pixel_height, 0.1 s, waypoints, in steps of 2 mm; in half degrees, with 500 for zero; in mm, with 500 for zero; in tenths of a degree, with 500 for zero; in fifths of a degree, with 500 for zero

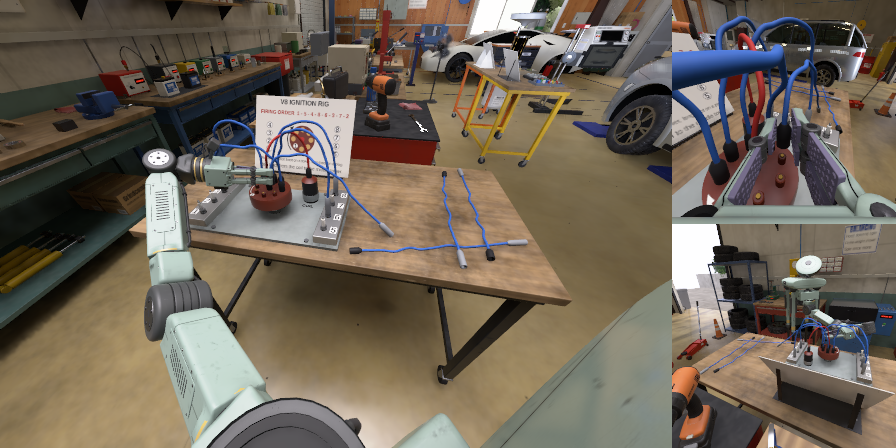R -198 324 581, 95 20 23, 24 -6 -97, 18. Base. Head -29 41. Camera 1352, 0 66 75, 100 0 0

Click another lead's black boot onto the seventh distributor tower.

R266174513499500500482 B500500500 E504501
